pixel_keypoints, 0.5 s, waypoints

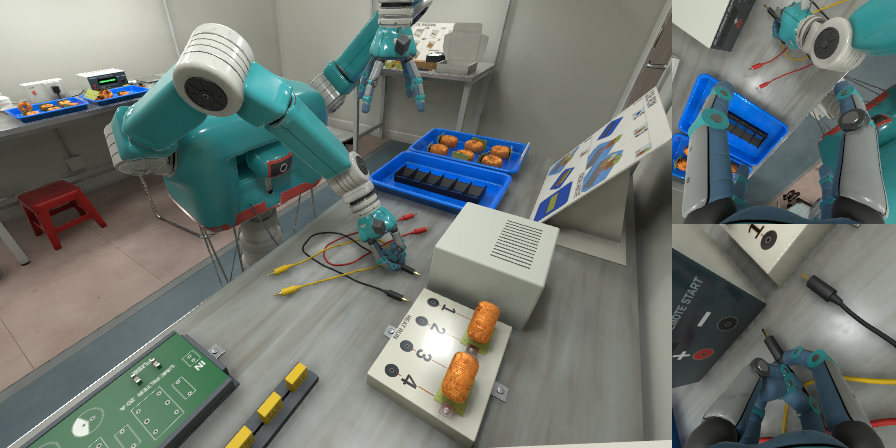R 129 83 672, 50 85 13, -61 24 75, 0, tips 0 14 99, 8 0 121, 0 -15 78, -8 0 121. L 107 -251 653, 2 82 58, -69 43 -58, 126, tips 0 73 123, 73 0 123, 0 -73 123, -73 0 123. Base. Camera 469, -2 -82 -58

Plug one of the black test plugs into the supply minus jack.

R533483498565556498557558498t500509486i486500491m500497501r514500492 L557211500 B500500500
